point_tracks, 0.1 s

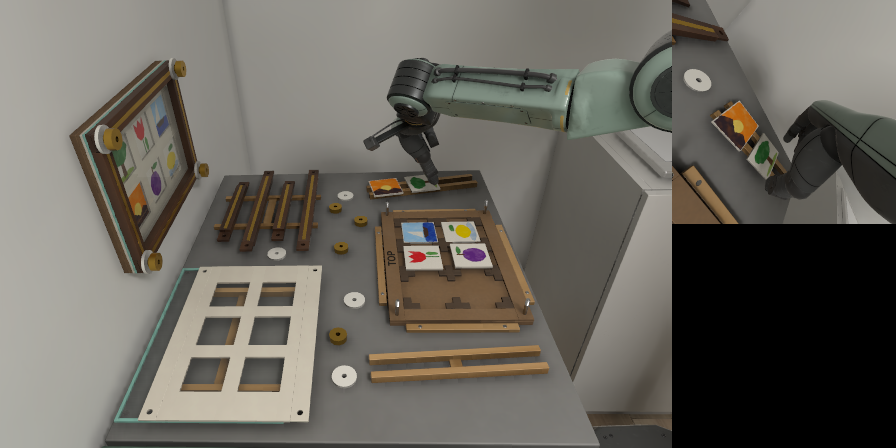R 181 -119 962, 44 67 60, -19 -58 79, 44, tips 19 13 148, 19 99 150, 8 52 90, -14 48 79. Base. Camera 1306, -4 -81 -58
0: (402.7, 117.8, 0.890)
1: (428.9, 172.7, 0.937)
2: (418.3, 157.4, 0.987)
3: (0.019, 0.013, 0.148)
4: (0.019, 0.099, 0.150)
5: (0.008, 0.052, 0.090)
6: (-0.014, 0.048, 0.079)
base: (0.000, 0.000, 0.000)

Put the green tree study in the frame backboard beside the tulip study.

0: (401.6, 118.5, 0.897)
1: (427.4, 173.5, 0.942)
2: (418.1, 158.1, 0.993)
3: (0.019, 0.012, 0.148)
4: (0.019, 0.100, 0.150)
